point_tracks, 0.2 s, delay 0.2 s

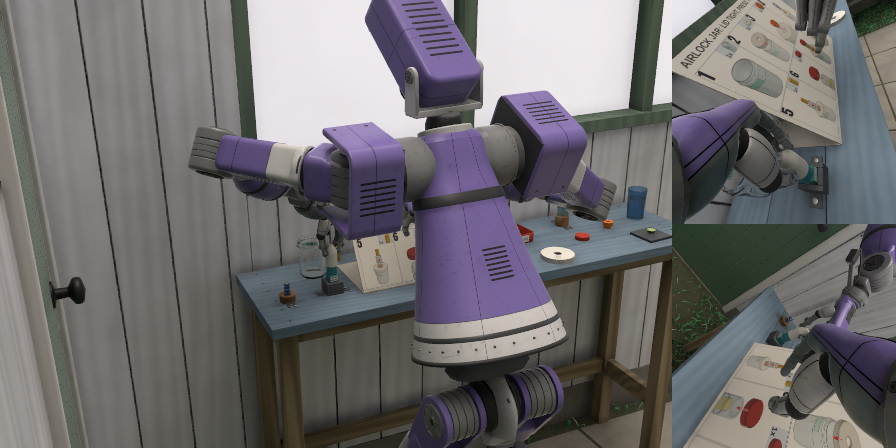R 199 16 1928, -12 70 70, -93 16 -32, 18, tips 15 23 124, 15 70 125, 6 43 74, -10 40 66. L -13 63 1921, 3 94 35, -63 29 -72, 22, tips 15 -28 124, 24 -65 126, 6 -65 125, -10 -43 56. Base. Camera 863, -3 -93 -36
0: (424.4, 194.3, 1.844)
1: (421.6, 228.1, 1.934)
2: (407.7, 230.6, 1.922)
3: (0.015, 0.023, 0.124)
4: (0.015, 0.070, 0.125)
5: (0.006, 0.043, 0.074)
6: (-0.010, 0.040, 0.066)
10: (328.0, 202.6, 1.879)
11: (324.2, 250.9, 1.906)
12: (335.0, 245.6, 1.936)
13: (0.015, -0.028, 0.124)
14: (0.024, -0.065, 0.126)
15: (0.006, -0.065, 0.125)
16: (-0.010, -0.043, 0.056)
base: (0.000, 0.000, 0.000)

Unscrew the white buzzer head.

0: (424.2, 194.5, 1.844)
1: (421.4, 228.3, 1.934)
2: (407.6, 230.8, 1.922)
3: (0.015, 0.024, 0.125)
10: (328.0, 202.8, 1.879)
11: (328.9, 250.5, 1.909)
12: (330.8, 246.3, 1.934)
13: (0.017, -0.044, 0.119)
14: (0.023, -0.056, 0.122)
15: (0.005, -0.058, 0.122)
16: (-0.010, -0.042, 0.056)
